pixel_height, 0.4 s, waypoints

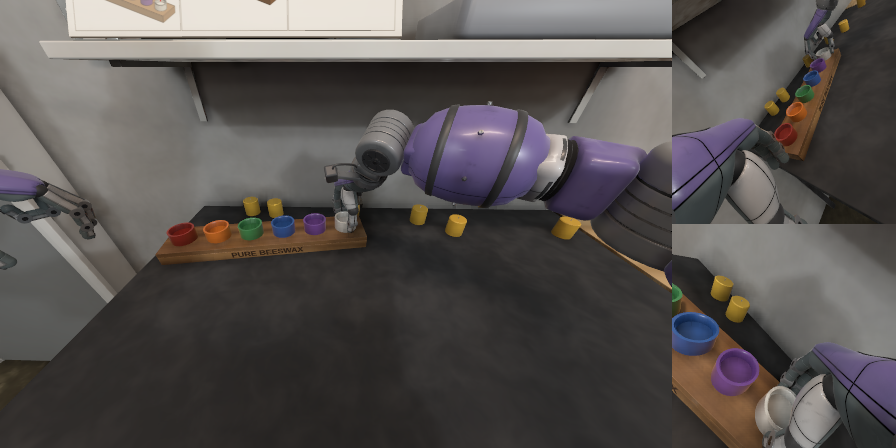R 24 286 425, 0 100 0, -31 0 95, 42, tips 16 17 124, 24 75 125, 6 73 125, -10 43 56. L -424 212 254, 0 100 -1, -58 -1 -81, 67, tips 15 -6 125, 24 -87 125, 6 -88 125, -10 -40 66. Base. Head 0 35. Camera 334, 0 57 82, 100 0 0

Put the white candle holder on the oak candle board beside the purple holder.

R345219046500500500487t500499500i500501500m500500500r500500500 L047242121500500500501t500500500i500500500m500501500r500500500 B500500500
